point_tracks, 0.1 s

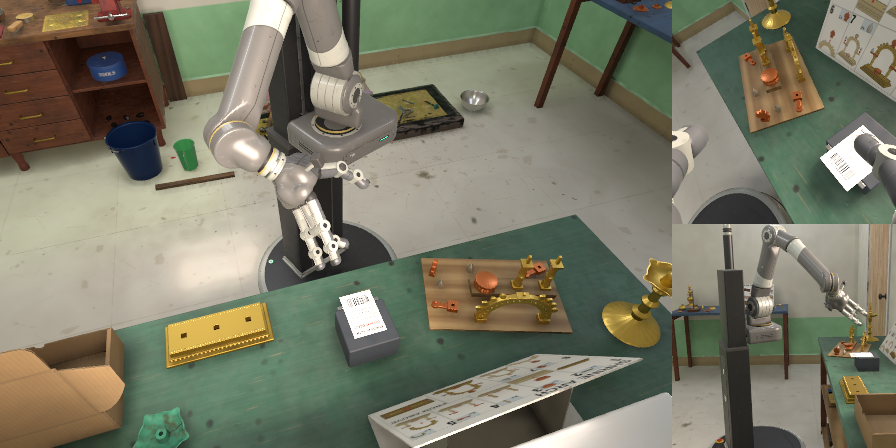R 29 -26 927, 80 47 37, -30 85 -43, 126, tips 0 -77 176, 30 125 157, 0 72 178, -30 125 157. Base. Camera 960, -1 -69 -72
0: (300.9, 181.5, 0.882)
1: (358.3, 182.0, 0.958)
2: (338.6, 240.7, 0.895)
3: (0.000, -0.077, 0.176)
4: (0.030, 0.125, 0.157)
5: (0.000, 0.072, 0.178)
6: (-0.030, 0.125, 0.157)
base: (0.000, 0.000, 0.000)

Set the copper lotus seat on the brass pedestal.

0: (323.9, 193.8, 0.892)
1: (375.6, 200.2, 0.970)
2: (355.6, 251.2, 0.917)
3: (0.000, -0.070, 0.176)
5: (0.000, 0.060, 0.178)
